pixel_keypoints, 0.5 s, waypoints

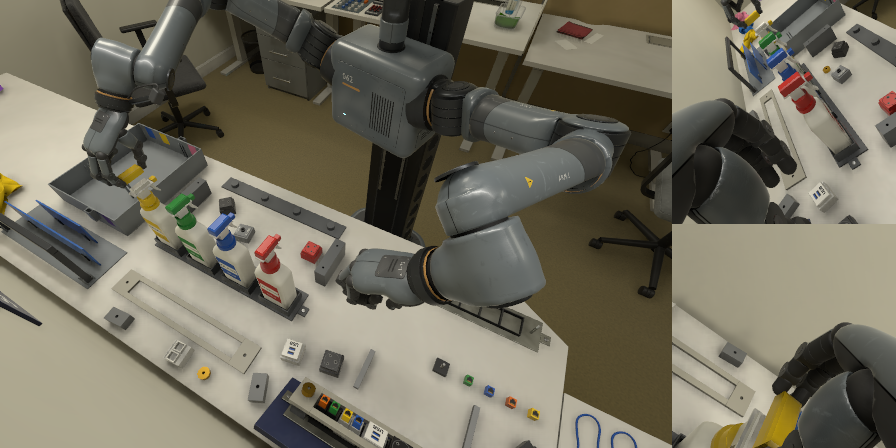R -456 -114 729, 1 60 80, -51 69 -52, 44, tips 17 16 123, 26 76 124, 6 76 125, -14 42 56. L 60 108 505, -2 61 79, 90 35 -25, 36, tips 17 -20 124, 26 -73 125, 6 -73 125, -13 -40 66. Base. Camera 794, 0 -61 -79

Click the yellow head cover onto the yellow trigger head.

R267362513307417507289437518t501511499i500495499m500494499r500500501 L549540500554614501523593499t500500500i500500500m500499500r500499499
